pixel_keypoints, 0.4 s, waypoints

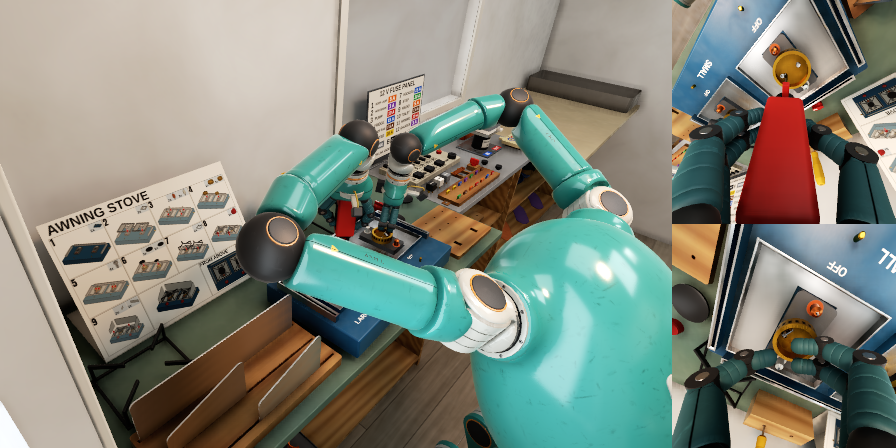R 130 0 1163, -13 75 65, -14 64 -76, 13, tips 0 -16 130, 12 15 130, -12 14 131. L 19 -7 968, -9 61 79, -99 2 -13, 35, tips 0 26 145, 12 -26 146, -12 -26 146. Base. Camera 752, 5 -83 -55

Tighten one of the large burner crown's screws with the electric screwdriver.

R557445500548492503547507497t500501500i500500500m500500500 L513442505498498505517497502t500466485i500530488m500531487 B500499500
